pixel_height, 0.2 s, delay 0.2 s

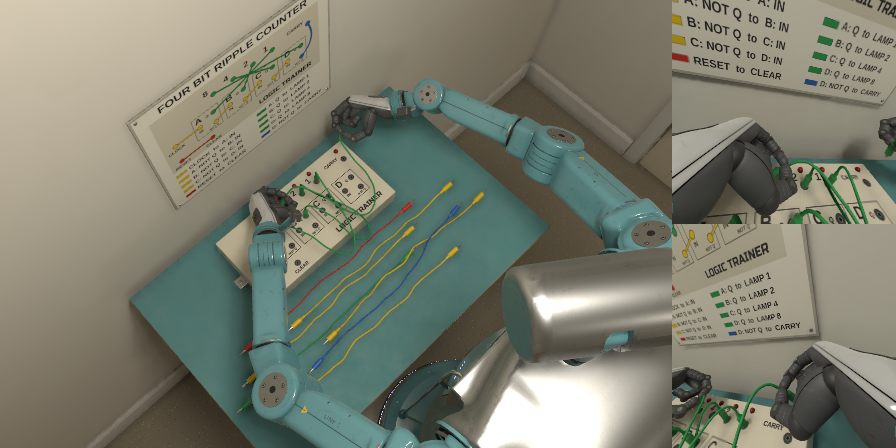R 7 1261 721, -60 58 -56, -68 0 73, 0, tips 18 38 106, 20 53 107, 6 44 63. L -107 1296 592, 52 62 59, 79 -10 -60, 0, tips 17 -39 106, 19 -53 108, 7 -45 63. Base. Camera 1387, 0 93 38, 100 0 0

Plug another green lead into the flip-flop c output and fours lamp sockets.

R339136126t501505497i500496497m500500500 L291185108515497485500t500494497i501506496m500500500 B500500500
